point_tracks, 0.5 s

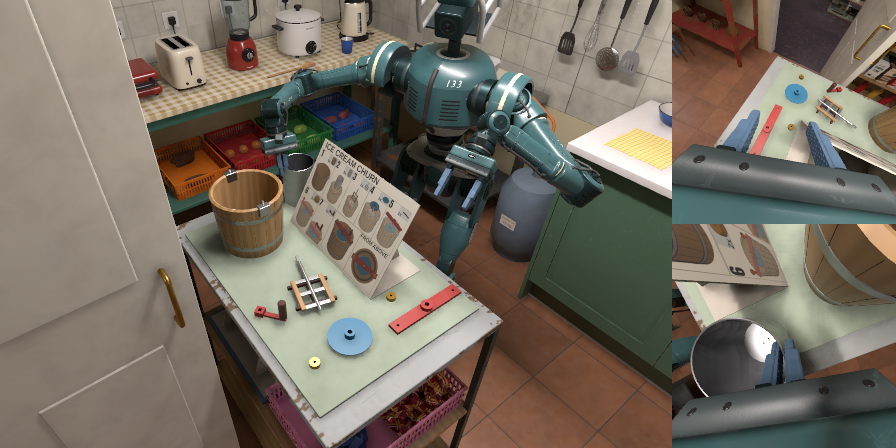R -174 -174 1572, 12 89 43, -91 28 -32, 5. L 280 -62 1143, -49 87 -3, -77 -42 48, 65. Base. Camera 1835, 0 -77 -64
0: (276.5, 135.4, 1.520)
1: (286.3, 169.7, 1.576)
2: (279.1, 171.5, 1.567)
10: (474.9, 154.4, 1.147)
11: (435.5, 190.5, 1.164)
12: (466.9, 204.4, 1.123)
base: (0.000, 0.000, 0.000)

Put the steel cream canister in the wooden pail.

0: (276.1, 131.4, 1.511)
1: (285.2, 166.2, 1.566)
2: (279.4, 167.7, 1.559)
